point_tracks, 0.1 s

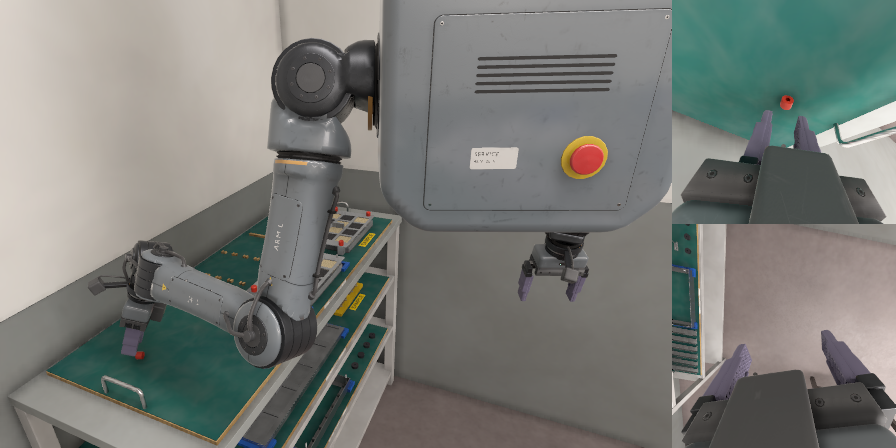R 466 153 976, 4 81 59, 100 0 -7, 94. L -428 250 931, -34 87 35, 10 41 -91, 32. Base. Camera 656, -3 -91 -41
0: (559.9, 250.3, 0.906)
1: (519.4, 292.1, 0.980)
2: (572.5, 292.5, 0.972)
10: (142.6, 295.4, 0.889)
11: (127.8, 349.9, 0.908)
12: (135.4, 334.0, 0.954)
base: (0.000, 0.000, 0.000)

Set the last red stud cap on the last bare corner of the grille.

0: (559.8, 250.3, 0.906)
1: (519.3, 292.0, 0.980)
2: (572.4, 292.5, 0.973)
10: (132.1, 294.1, 0.885)
11: (126.5, 350.3, 0.907)
12: (134.3, 334.5, 0.954)
